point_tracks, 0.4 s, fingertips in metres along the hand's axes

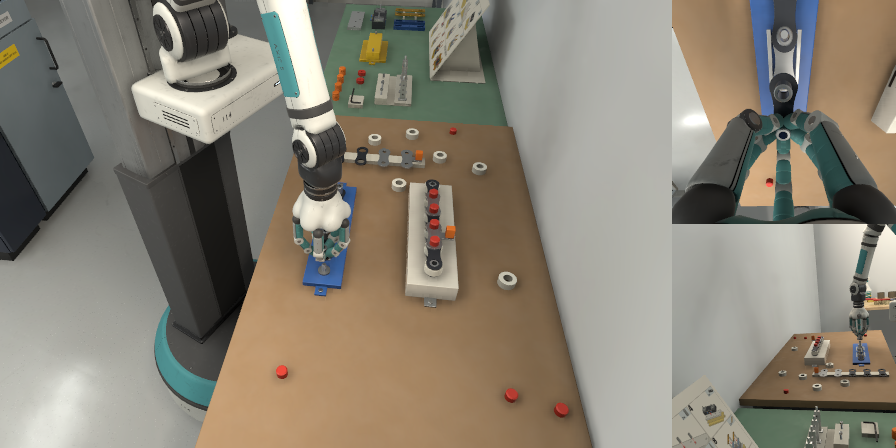R -25 50 951, 1 72 69, 48 60 -64, 11, tips 0 -14 146, 12 -4 146, 8 10 146, -9 11 146, -14 -5 146. Base. Camera 1620, 0 -72 -69
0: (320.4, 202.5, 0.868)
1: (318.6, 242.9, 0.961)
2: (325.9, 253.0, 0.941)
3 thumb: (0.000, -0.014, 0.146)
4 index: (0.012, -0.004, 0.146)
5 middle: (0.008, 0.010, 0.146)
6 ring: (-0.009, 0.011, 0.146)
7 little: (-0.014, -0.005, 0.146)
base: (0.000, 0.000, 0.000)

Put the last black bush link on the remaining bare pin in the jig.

0: (321.5, 206.2, 0.875)
1: (320.3, 247.7, 0.964)
2: (324.9, 254.2, 0.952)
3 thumb: (0.000, 0.005, 0.134)
4 index: (-0.013, 0.000, 0.129)
5 middle: (-0.006, -0.008, 0.131)
6 ring: (0.004, -0.011, 0.128)
7 little: (0.012, 0.004, 0.128)
